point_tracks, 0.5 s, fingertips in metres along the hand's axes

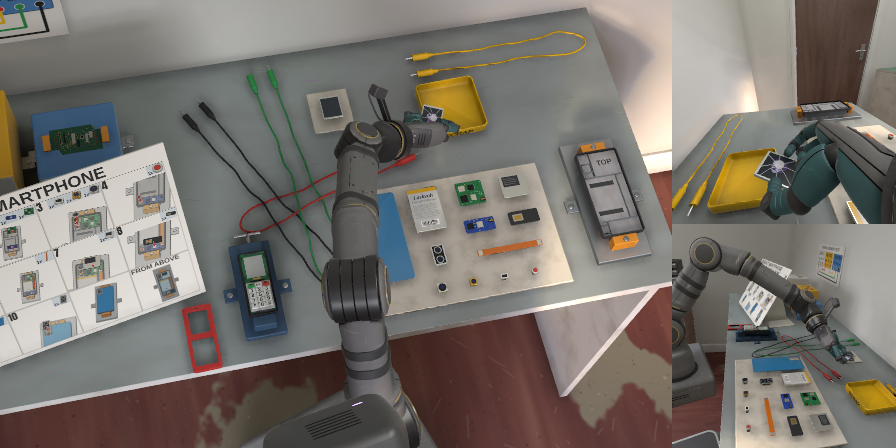R 165 -182 1924, 13 -38 92, 97 22 -5, 20, tips 14 17 91, 14 60 92, 5 37 54. Camera 1753, 6 -42 -90
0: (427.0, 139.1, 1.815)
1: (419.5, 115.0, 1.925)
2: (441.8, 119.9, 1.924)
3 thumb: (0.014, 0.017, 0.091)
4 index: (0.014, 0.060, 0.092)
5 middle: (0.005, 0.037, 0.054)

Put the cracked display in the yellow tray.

0: (444.4, 128.9, 1.856)
1: (443.1, 107.0, 1.967)
2: (456.5, 110.6, 1.965)
3 thumb: (0.014, 0.019, 0.090)
4 index: (0.015, 0.054, 0.090)
